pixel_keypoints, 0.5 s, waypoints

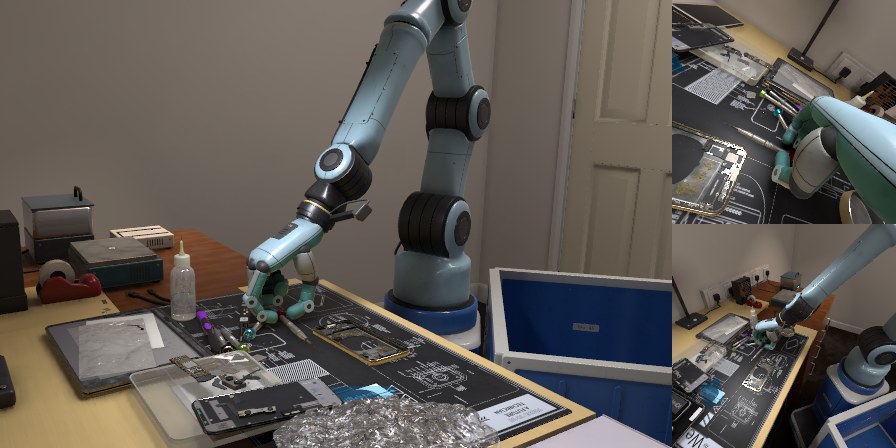R -85 153 988, 1 99 11, -87 6 -48, 6, tips 21 39 128, 21 73 130, 8 52 88, -12 48 78, -26 47 71. Camera 361, 2 -98 -21

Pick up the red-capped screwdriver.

R445536502454647503437651501t500500500i500500499m500501500r500500501l500500500
